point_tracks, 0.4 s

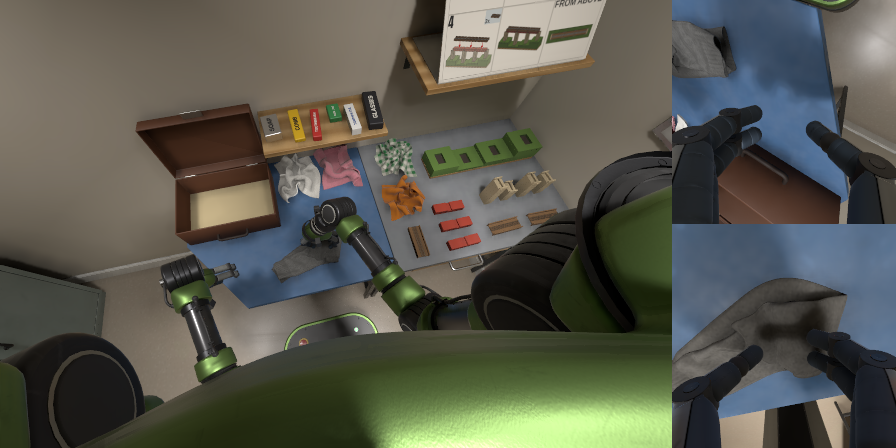R -49 68 935, 7 41 91, 99 -15 0, 42, tips 0 -29 145, 12 30 146, -12 30 146. L -342 165 861, 29 6 96, -83 52 22, 42, tips 0 30 145, 12 -29 147, -12 -29 146. Base. Camera 939, 0 -41 -91
0: (315.9, 229.6, 0.826)
1: (311.5, 244.6, 0.935)
2: (329.5, 241.9, 0.935)
3: (0.000, -0.029, 0.145)
4: (0.012, 0.030, 0.146)
5: (-0.012, 0.030, 0.146)
10: (195.3, 281.3, 0.746)
11: (217.8, 280.5, 0.868)
12: (232.5, 271.1, 0.854)
13: (0.000, 0.030, 0.145)
14: (0.012, -0.029, 0.147)
15: (-0.012, -0.029, 0.146)
base: (0.000, 0.000, 0.000)

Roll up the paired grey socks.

0: (310.3, 234.1, 0.850)
1: (309.8, 247.8, 0.961)
2: (324.7, 245.0, 0.958)
3: (0.000, -0.022, 0.144)
4: (0.012, 0.024, 0.146)
5: (-0.012, 0.024, 0.146)
10: (195.3, 281.3, 0.746)
11: (217.8, 280.5, 0.868)
12: (232.4, 271.1, 0.854)
15: (-0.012, -0.028, 0.147)
